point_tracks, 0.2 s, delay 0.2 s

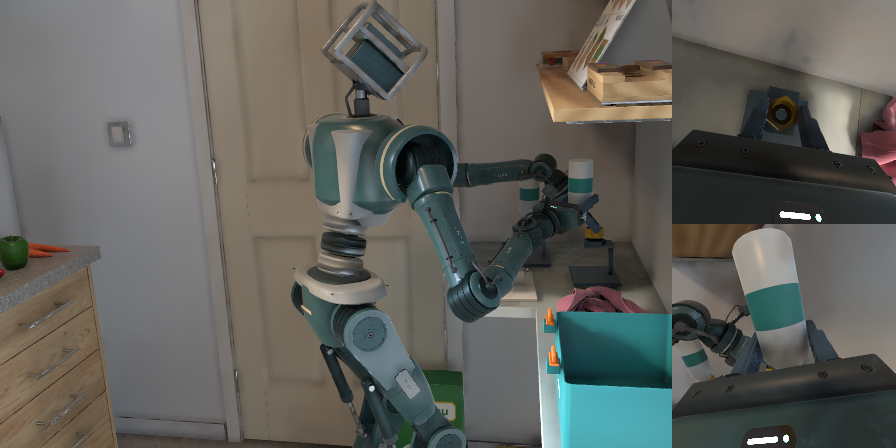R 601 -64 1804, 77 -43 48, 59 16 -79, 55. L 687 5 1965, 67 74 4, -21 25 -95, 39. Base. Camera 675, -6 -97 -24
0: (550.6, 217.7, 1.747)
1: (568.6, 194.7, 1.834)
2: (594.8, 198.8, 1.775)
10: (563.9, 191.4, 1.960)
11: (594.9, 227.8, 1.936)
12: (592.3, 222.2, 1.993)
base: (0.000, 0.000, 0.000)

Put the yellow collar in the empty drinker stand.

0: (550.6, 217.7, 1.747)
1: (569.1, 194.7, 1.833)
2: (594.2, 198.6, 1.775)
10: (563.7, 195.2, 1.962)
11: (594.5, 231.4, 1.941)
12: (592.1, 226.1, 1.994)
